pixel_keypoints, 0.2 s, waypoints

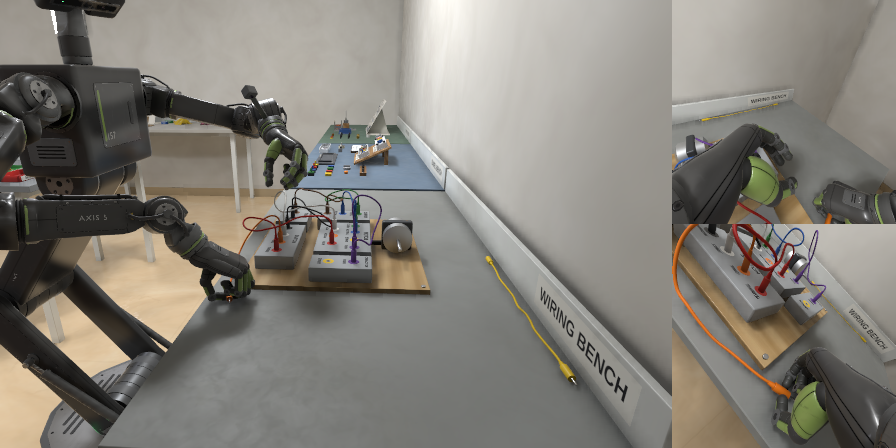R -211 156 830, 0 95 32, 97 -8 24, 3, tips 18 32 106, 19 56 107, 6 43 74, -10 40 66, -21 39 59. L -121 -90 865, -23 89 -40, -93 -8 36, 23, tips 15 -28 124, 24 -65 125, 6 -66 125, -10 -41 66, -21 -39 60. Base. Camera 407, 0 -94 -33

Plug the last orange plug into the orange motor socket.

R390531500391615501399613499t501511495i502491495m500500497r500500497l501500497 L457366500432434501452435499t500500500i500500500m500500500r500500500l501500500 B500500500
